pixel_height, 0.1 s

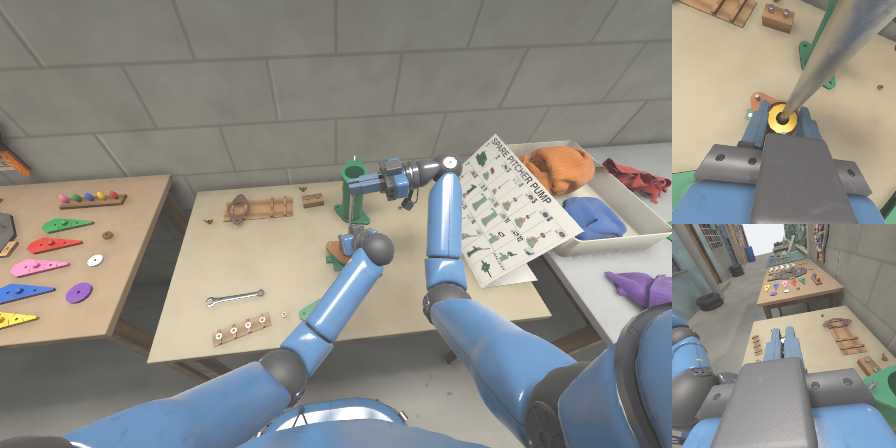R 43 459 491, -98 16 -11, -11 0 99, 7. L 41 668 492, -23 70 67, 95 0 33, 41. Base. Camera 786, 0 78 63, 100 0 0

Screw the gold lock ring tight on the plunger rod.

R353186327500500499493 L348236117499543500494 B500500500
